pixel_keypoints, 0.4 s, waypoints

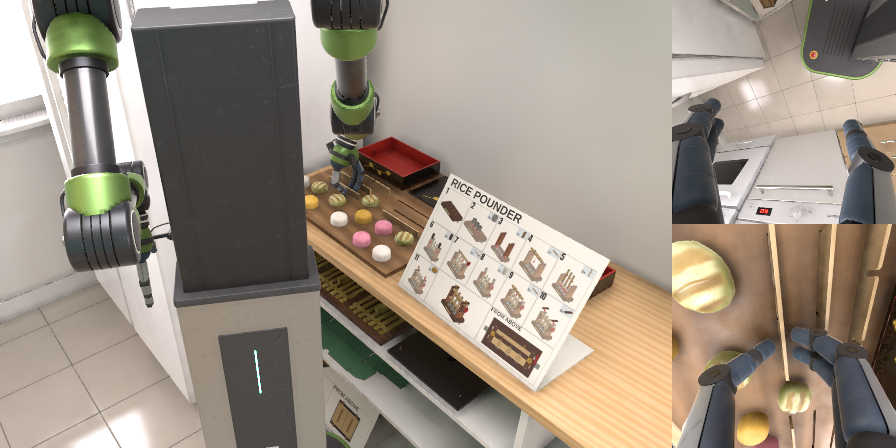R 39 -107 1868, 14 77 63, 78 -48 41, 16, tips 0 -17 145, 12 16 146, -12 16 146. L -419 111 1401, -3 67 74, 21 73 -65, 126, tips 0 75 145, 12 -74 147, -12 -74 147. Base. Camera 987, -2 -83 -56

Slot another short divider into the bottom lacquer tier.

R507395500509448501516442499t500506500i500493500m500494500 L302520500 B500500500
